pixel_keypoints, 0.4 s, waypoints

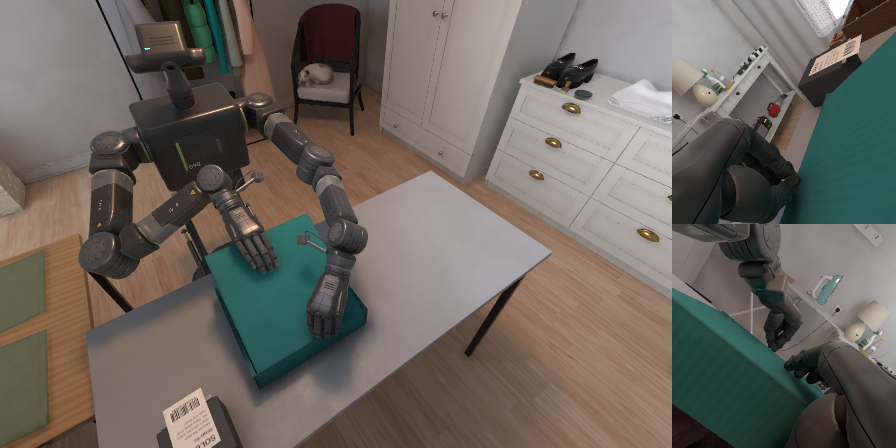R -184 81 818, 24 86 45, 57 25 -78, 96, tips 15 -7 123, 21 105 124, 4 106 125, -13 106 122, -28 104 102. L -42 240 734, -10 88 46, 34 -41 85, 0, tips 14 -47 122, 22 -53 126, 3 -51 126, -13 -47 122, -28 -48 110. Base. Camera 782, -1 -71 -71

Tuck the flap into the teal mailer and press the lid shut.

R412489496420537497436560513t498503501i500500500m500500500r500500500l500500500 L484596509482652510479661510t502499500i499508497m501504498r500500500l500500500 B500500500
